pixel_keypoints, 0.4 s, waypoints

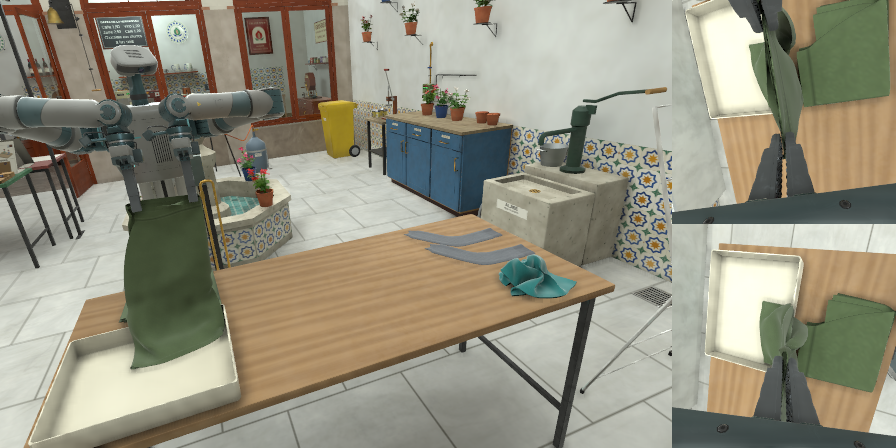R -560 -47 1101, 17 98 13, -32 -7 94, 6. L -419 -77 1147, 16 98 12, -32 -7 95, 6. Base. Camera 728, -7 -92 -39

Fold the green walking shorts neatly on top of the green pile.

R293413531303475537304473543 L350401530358459542358461536 B500500500
